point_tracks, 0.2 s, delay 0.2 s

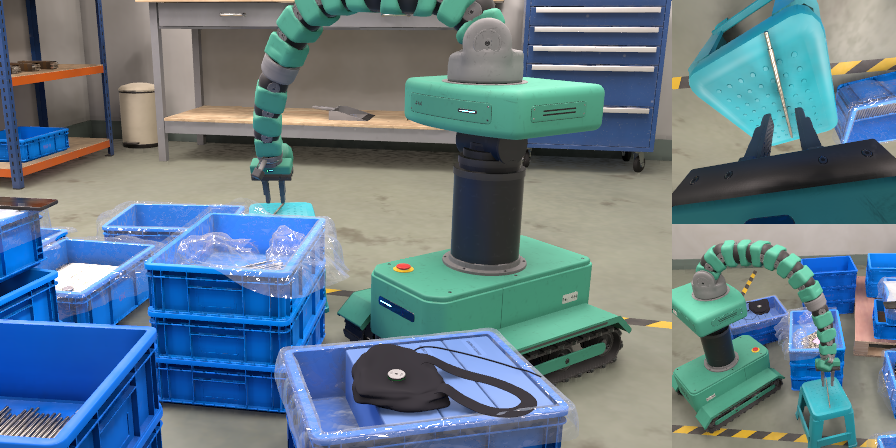R -171 -73 2091, 6 81 59, -99 -1 11, 31. Camera 812, 0 -96 -28
0: (269.9, 160.9, 2.020)
1: (283.5, 197.3, 2.088)
2: (265.7, 197.2, 2.093)

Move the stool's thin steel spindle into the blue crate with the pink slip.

0: (270.7, 171.6, 2.039)
1: (284.0, 207.4, 2.107)
2: (266.5, 207.1, 2.113)
